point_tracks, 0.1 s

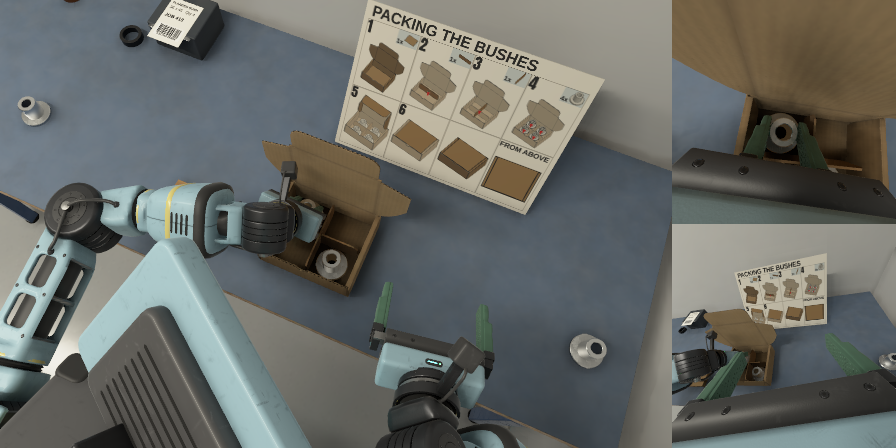R 124 102 656, 20 -61 76, 97 23 -8, 110. L -55 -33 1002, 26 -18 95, 89 42 -16, 35. Base. Camera 990, 0 -34 -94
0: (426.8, 385.2, 0.564)
1: (382.7, 291.8, 0.661)
2: (484.6, 316.4, 0.651)
10: (284.3, 216.7, 0.888)
11: (319.2, 211.9, 0.998)
12: (293.8, 199.9, 1.007)
base: (0.000, 0.000, 0.000)

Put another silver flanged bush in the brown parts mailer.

0: (426.8, 385.3, 0.564)
1: (382.8, 291.9, 0.661)
2: (484.7, 316.6, 0.651)
10: (284.9, 219.3, 0.901)
11: (322.6, 215.8, 1.009)
12: (291.1, 201.0, 1.020)
